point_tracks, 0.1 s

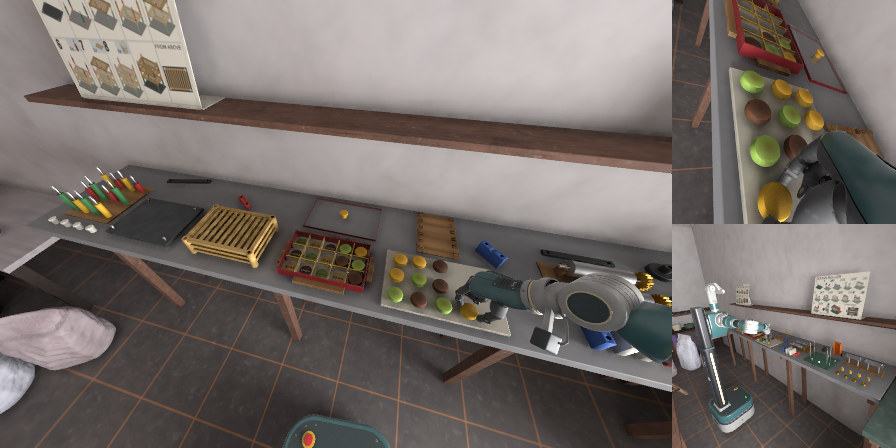R 312 197 523, 1 70 71, -61 -56 56, 19, tips 15 23 124, 16 70 125, 6 44 72, -10 40 64, -21 39 58. Base. Head 9 46. Camera 541, 0 -70 -72
0: (495.5, 281.4, 0.437)
1: (477.8, 314.7, 0.512)
2: (461.8, 301.7, 0.533)
3: (0.015, 0.023, 0.124)
4: (0.016, 0.070, 0.125)
5: (0.006, 0.044, 0.072)
6: (-0.010, 0.040, 0.064)
7: (-0.021, 0.039, 0.058)
base: (0.000, 0.000, 0.000)
head: (0.149, 0.798)

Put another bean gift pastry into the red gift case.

0: (497.7, 279.0, 0.430)
1: (476.1, 310.4, 0.509)
2: (466.3, 302.5, 0.522)
3: (0.016, 0.030, 0.123)
4: (0.016, 0.063, 0.124)
5: (0.006, 0.044, 0.069)
6: (-0.010, 0.040, 0.061)
7: (-0.020, 0.039, 0.056)
